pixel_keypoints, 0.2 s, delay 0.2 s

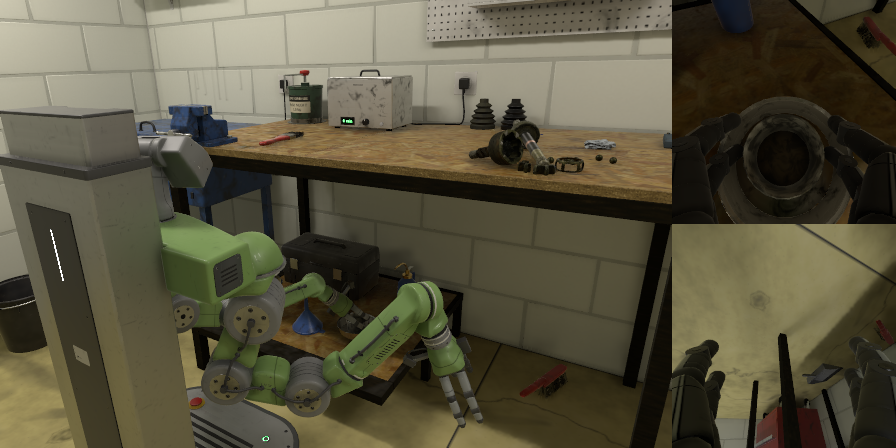R 283 370 1023, 45 84 30, 13 -39 91, 126, tips 18 -74 147, 18 74 147, -18 74 147, -18 -74 147. L 85 340 1699, 64 54 54, 47 27 -84, 87, tips 18 51 147, 18 -51 147, -18 -51 147, -18 51 147. Camera 942, -3 -94 -33

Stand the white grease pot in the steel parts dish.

R606688500631788500623716500t500500500r500500500 L496605488526639486509618492t500504500i500495500m500494500r500505500
